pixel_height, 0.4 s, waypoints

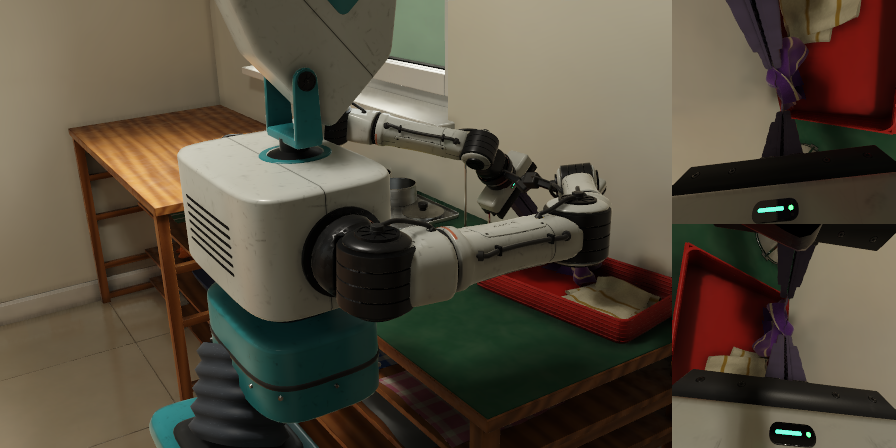R 449 585 1426, 24 66 71, 63 -67 40, 2. L 388 586 1506, 53 74 41, -61 67 -42, 2. Base. Camera 702, -2 35 94, 100 5 0

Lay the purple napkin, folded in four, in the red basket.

R559249096493499508503 L518236096494500508501 B500500500
